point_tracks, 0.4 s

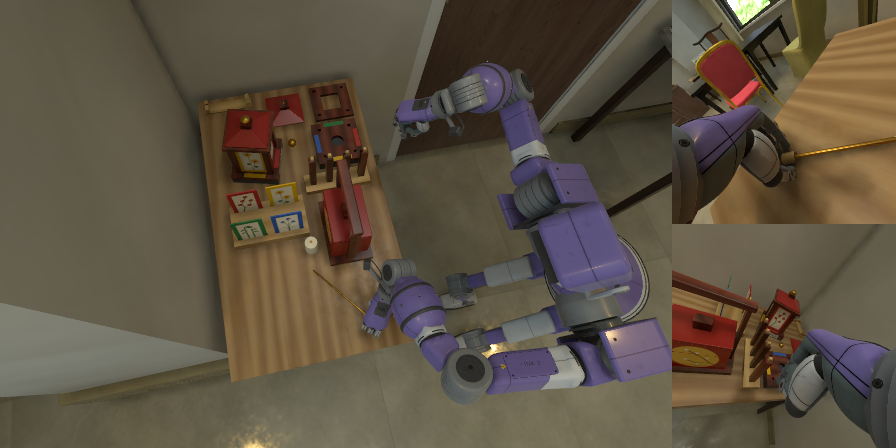R 184 -237 1109, -3 36 93, -96 -28 8, 0, tips 21 44 80, 17 48 124, 6 44 75, -10 40 66. L 97 270 1205, -6 32 95, 35 -88 32, 23, tips 15 -25 124, 21 -69 126, 4 -58 125, -12 -70 122. Base. Camera 1997, 3 -34 -94
0: (413.5, 106.3, 0.997)
1: (407.7, 135.2, 1.108)
2: (400.5, 133.2, 1.109)
3: (0.021, 0.044, 0.080)
4: (0.017, 0.048, 0.124)
5: (0.006, 0.044, 0.075)
6: (-0.010, 0.040, 0.066)
10: (374.8, 311.3, 1.091)
11: (371.0, 309.1, 1.212)
12: (366.1, 323.2, 1.198)
13: (0.015, -0.025, 0.124)
14: (0.021, -0.069, 0.126)
15: (0.004, -0.058, 0.125)
16: (-0.012, -0.070, 0.122)
base: (0.000, 0.000, 0.000)

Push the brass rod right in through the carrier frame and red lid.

0: (413.3, 106.3, 0.997)
1: (407.7, 135.2, 1.108)
2: (400.4, 133.2, 1.110)
3: (0.022, 0.045, 0.080)
4: (0.017, 0.048, 0.125)
5: (0.006, 0.044, 0.074)
10: (374.8, 311.4, 1.093)
11: (370.3, 311.1, 1.211)
12: (366.9, 321.0, 1.202)
13: (0.016, -0.034, 0.125)
14: (0.023, -0.057, 0.126)
15: (0.003, -0.060, 0.126)
